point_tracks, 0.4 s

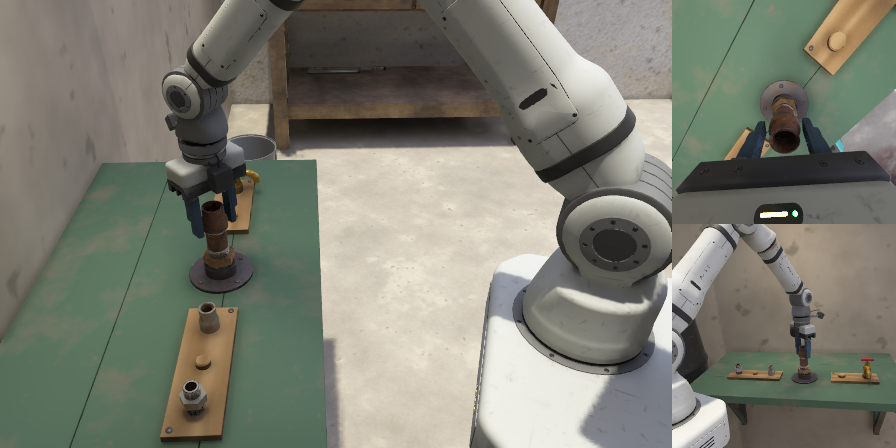R -195 -4 929, -1 81 58, 71 -41 57, 52. Base. Camera 647, 1 -81 -58
0: (203.9, 154.3, 0.859)
1: (194.3, 229.6, 0.908)
2: (231.5, 211.5, 0.949)
base: (0.000, 0.000, 0.000)

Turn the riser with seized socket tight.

0: (203.8, 154.4, 0.859)
1: (201.6, 227.2, 0.914)
2: (224.4, 213.8, 0.944)
base: (0.000, 0.000, 0.001)
